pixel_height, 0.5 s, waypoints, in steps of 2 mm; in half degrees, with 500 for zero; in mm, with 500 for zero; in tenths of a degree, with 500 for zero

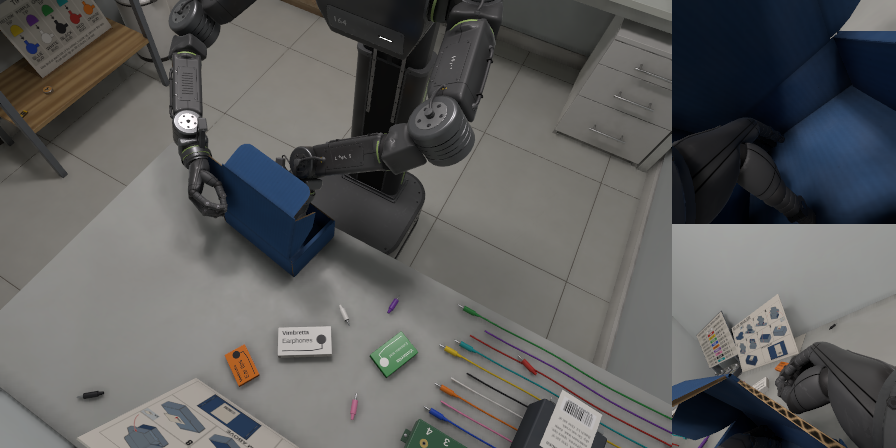R -208 801 510, 83 26 -50, -52 0 -86, 0, tips 13 44 98, 17 49 103, 4 50 103, -11 53 102, -23 55 92. L -93 928 507, -1 100 -3, 51 3 86, 81, tips 12 11 103, 17 -86 105, 2 -89 104, -11 -90 102, -23 -88 85. Base. Camera 1740, 3 86 50, 100 -3 0

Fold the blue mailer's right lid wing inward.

R222200468500501500534t499469507i501510503m500509503r500506500l500505500 L284237400503500499500t501498501i500498499m501501501l500500500 B500500500
